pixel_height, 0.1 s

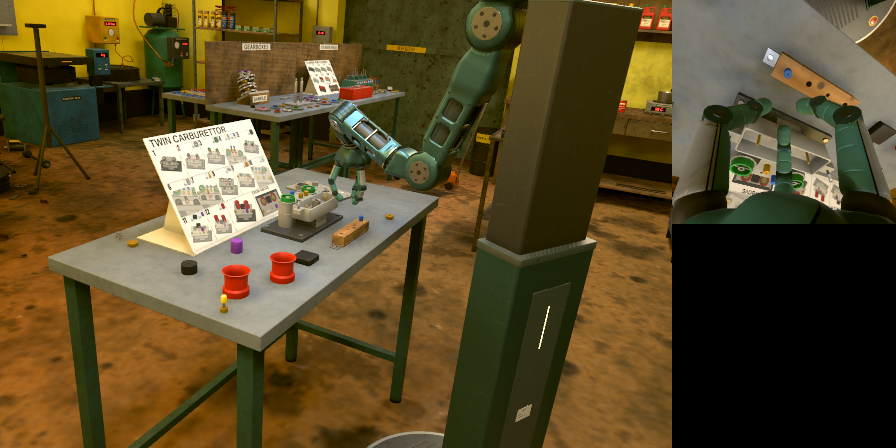R 71 446 1429, 0 100 0, -48 0 -88, 35, tips 0 -26 152, 22 13 152, -22 13 152. Base. Camera 545, 2 35 94, 100 -7 0

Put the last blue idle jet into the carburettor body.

R358204079500499500501t500500500i500500500m500500500 B500500500
